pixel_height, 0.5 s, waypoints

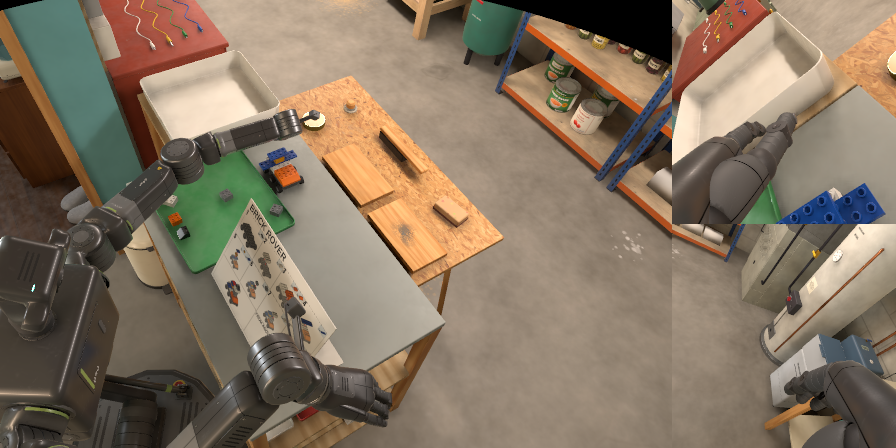R 66 853 253, 0 100 0, 100 0 3, 96, tips 15 -12 123, 21 106 124, 4 106 125, -13 107 122, -28 104 102. L -122 1184 1145, 0 100 0, 55 0 -83, 32, tips 65 -98 76, 25 -140 100, 4 -150 105, -17 -139 103, -42 -111 96. Base. Camera 1298, 5 81 58, 100 -6 0

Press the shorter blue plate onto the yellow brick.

R345399446500500500500 L276147114500500500468t464547508i492589526m502606476r507598474l517569481 B500500500
